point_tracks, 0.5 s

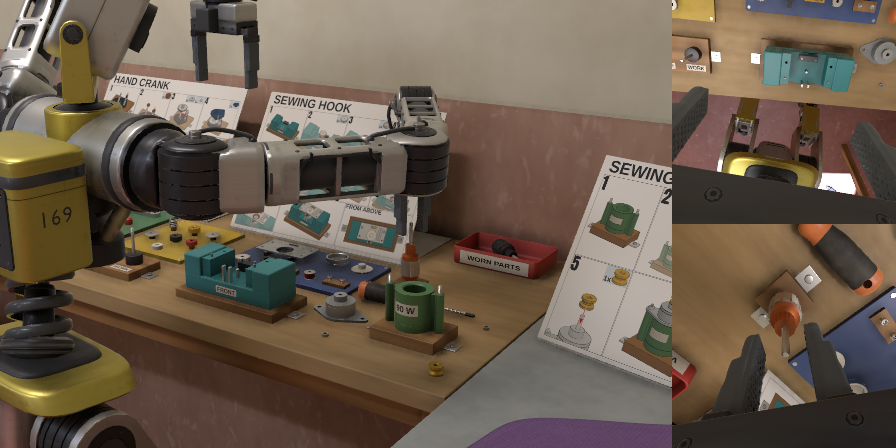R 129 3 1584, 0 95 31, -88 14 -45, 31. L -180 -240 1524, 0 95 31, 75 20 -63, 110. Base. Camera 608, 0 -95 -31
0: (412.8, 156.4, 1.547)
1: (423.5, 222.8, 1.595)
2: (398.0, 227.2, 1.572)
10: (221.9, 1.1, 1.487)
11: (252.3, 80.4, 1.483)
12: (199.0, 72.2, 1.565)
base: (0.000, 0.000, 0.000)

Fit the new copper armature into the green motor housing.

0: (411.6, 177.4, 1.558)
1: (422.3, 242.7, 1.607)
2: (397.0, 247.3, 1.584)
10: (221.8, 1.0, 1.487)
11: (252.2, 80.3, 1.483)
12: (198.9, 72.2, 1.565)
